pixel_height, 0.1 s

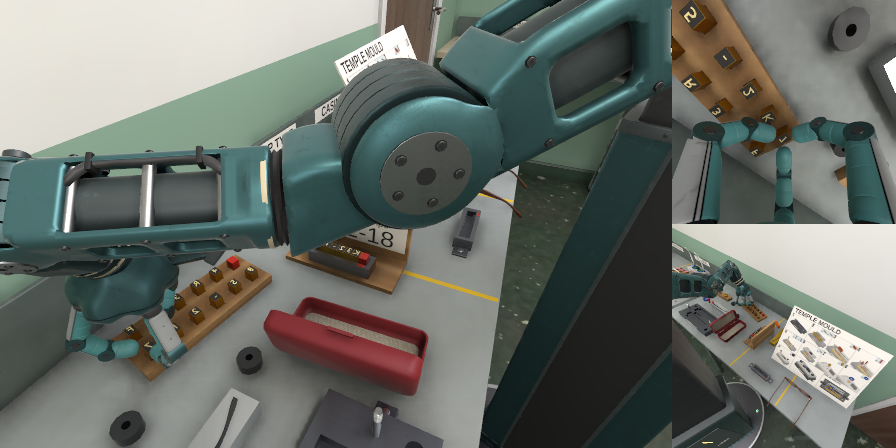R -216 369 263, -4 100 -2, -11 -2 -99, 21, tips 0 -19 137, 16 9 137, -16 9 137. Base. Camera 395, 0 59 81, 100 0 0

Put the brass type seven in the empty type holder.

R150348022500500500490t500505500i496497500m505497500 B500500500
